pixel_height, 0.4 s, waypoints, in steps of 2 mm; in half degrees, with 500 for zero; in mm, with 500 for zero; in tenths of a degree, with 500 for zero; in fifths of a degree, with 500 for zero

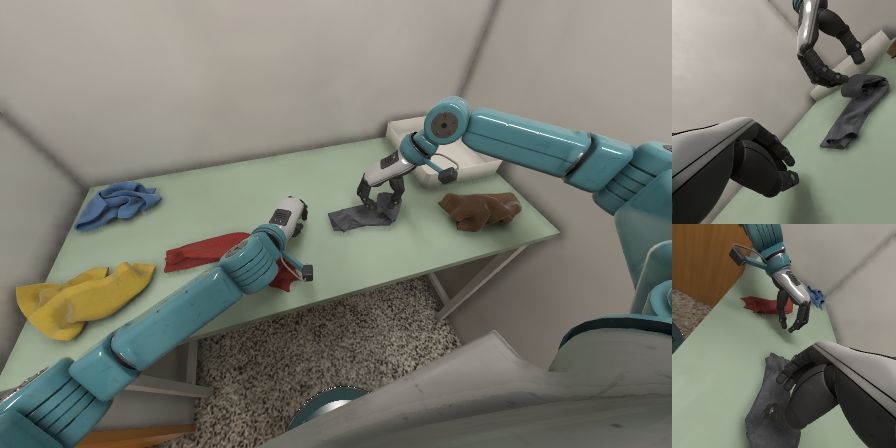R 106 421 388, 11 99 -2, -99 11 13, 30, tips 15 24 124, 21 69 125, 4 69 125. L -85 456 364, 9 87 49, -16 50 -85, 8, tips 15 -35 124, 21 -58 125, 4 -58 125. Base. Head -22 52. Camera 1304, 0 79 61, 100 0 0

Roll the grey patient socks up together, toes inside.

R388192444506503541501t500500500i500500500m500499500 L300220424500500500499t500500500i500500500m500500499 B500500500 E501500
